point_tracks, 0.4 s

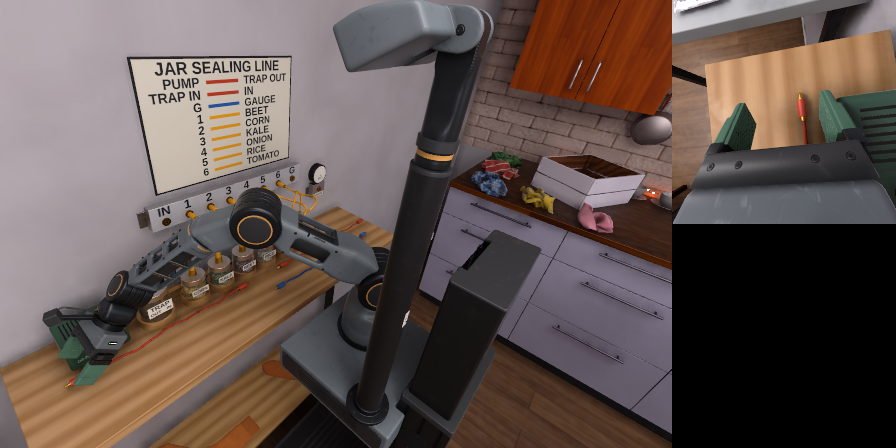R -550 302 712, -53 84 -11, -76 -42 50, 79. Base. Camera 757, 10 -84 -53
0: (111.6, 315.5, 0.725)
1: (86.6, 379.5, 0.687)
2: (69.2, 350.2, 0.737)
base: (0.000, 0.000, 0.000)

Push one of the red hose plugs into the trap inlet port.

0: (113.8, 330.3, 0.742)
1: (87.9, 392.2, 0.705)
2: (73.1, 365.1, 0.752)
